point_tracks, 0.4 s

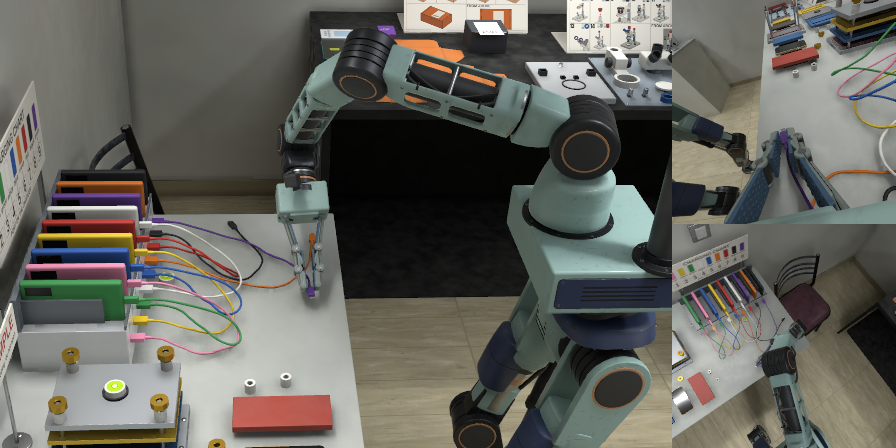R -48 101 1705, 11 94 -32, -99 7 -13, 12. Base. Camera 1041, 4 -85 -53
0: (302.6, 216.9, 1.744)
1: (317.4, 277.4, 1.707)
2: (300.1, 278.7, 1.703)
base: (0.000, 0.000, 0.000)

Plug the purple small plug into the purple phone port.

0: (300.4, 196.5, 1.730)
1: (306.2, 258.2, 1.693)
2: (295.4, 258.8, 1.695)
